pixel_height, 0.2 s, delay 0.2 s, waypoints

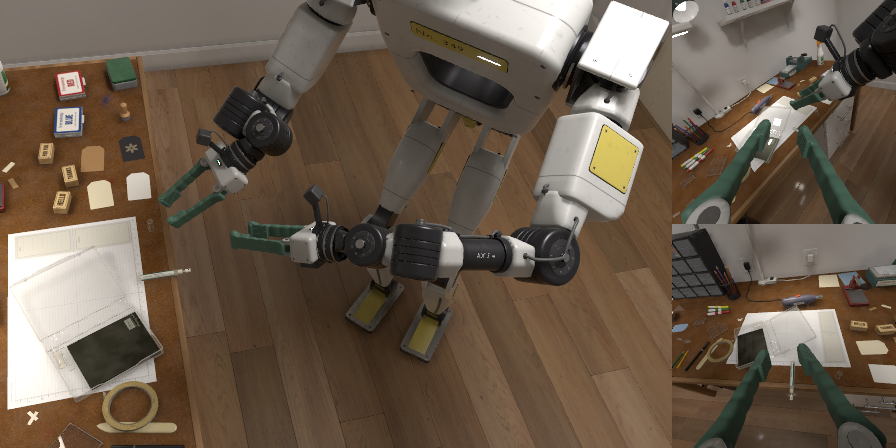R -227 1173 969, -75 56 -35, -43 0 90, 42. L -68 1090 849, -86 39 34, 49 43 76, 42. Camera 1386, 7 77 63, 100 -9 0

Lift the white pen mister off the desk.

R172215195500500500500 L247241278500500500500
